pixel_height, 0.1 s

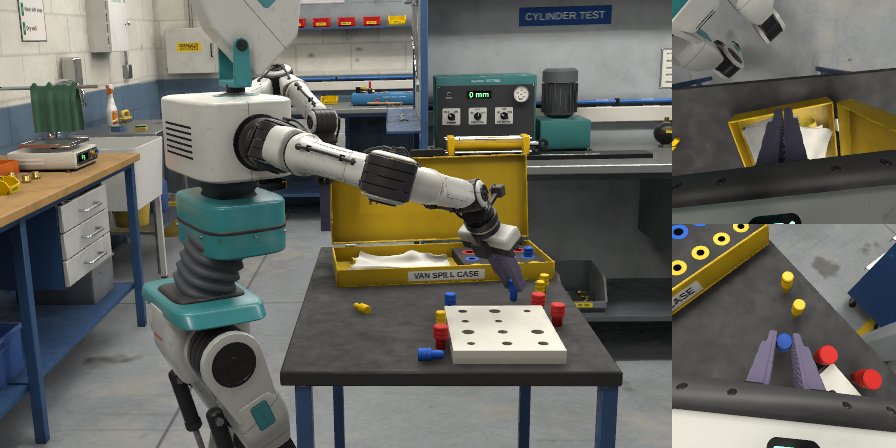R 370 524 1684, 44 82 36, 64 0 -77, 22. L -37 451 1966, 0 100 0, 1 0 100, 3. Base. Camera 576, -1 22 98, 100 3 0

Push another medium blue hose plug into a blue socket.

R514268081500500500478 L325225125500500500504 B500500500
